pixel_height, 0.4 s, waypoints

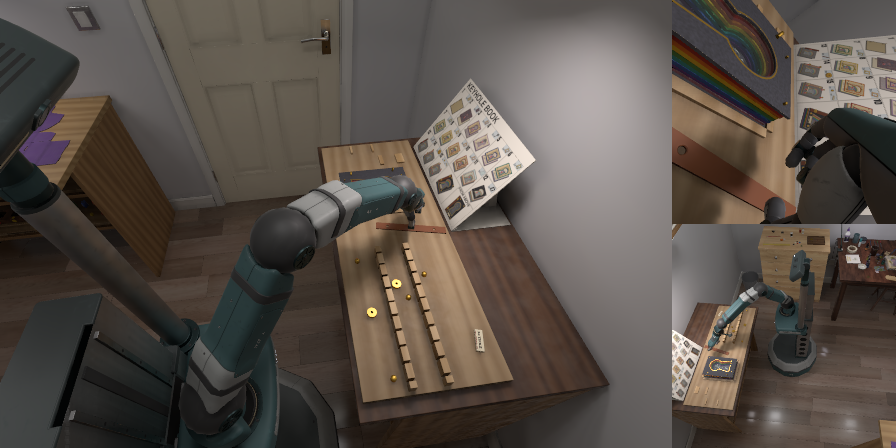R 222 742 627, 27 96 -10, 38 -1 93, 22, tips 16 21 106, 17 71 107, 6 44 74. Base. Camera 811, -1 77 63, 100 2 0

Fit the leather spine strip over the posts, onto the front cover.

R414217068499499499496t500502500i500499501m500499500 B500500500
